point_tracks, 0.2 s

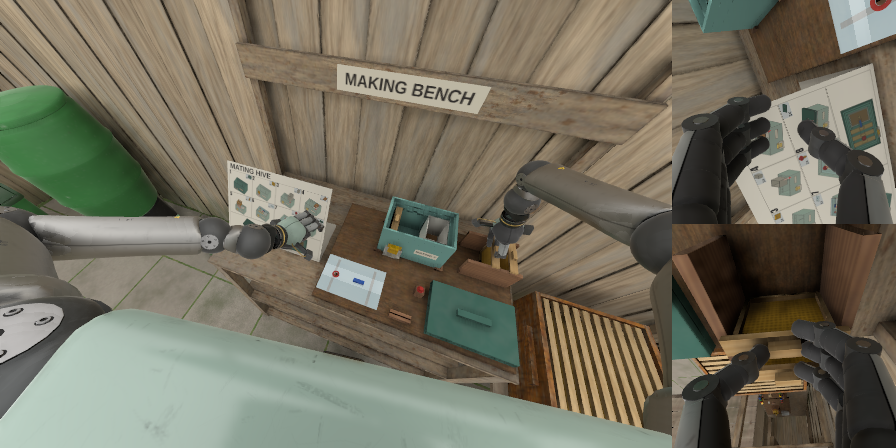R 553 85 766, 25 64 73, 36 -76 54, 28, tips 0 -23 144, 23 16 145, 0 23 146, -23 16 145. L -80 18 700, 44 -9 89, -58 73 36, 25, tips 0 22 145, 23 -21 147, 0 -21 147, -23 -21 147. Base. Head 12 54. Camera 805, 0 -58 -81
0: (507.4, 225.9, 0.679)
1: (496.8, 253.7, 0.754)
2: (496.5, 242.2, 0.779)
3: (0.000, -0.023, 0.144)
4: (0.023, 0.016, 0.145)
5: (0.000, 0.023, 0.146)
6: (-0.023, 0.016, 0.145)
10: (284.8, 233.7, 0.593)
11: (305.6, 233.8, 0.708)
12: (313.4, 223.3, 0.692)
13: (0.000, 0.022, 0.145)
14: (0.023, -0.021, 0.147)
15: (0.000, -0.021, 0.147)
16: (-0.023, -0.021, 0.147)
base: (0.000, 0.000, 0.000)
head: (0.202, 0.946)

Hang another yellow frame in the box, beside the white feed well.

0: (507.3, 226.0, 0.680)
1: (496.6, 251.9, 0.758)
2: (496.4, 243.9, 0.776)
3: (0.000, -0.016, 0.142)
5: (0.000, 0.017, 0.146)
6: (-0.023, 0.015, 0.145)
10: (285.1, 233.5, 0.594)
11: (305.8, 233.7, 0.709)
12: (313.6, 223.2, 0.693)
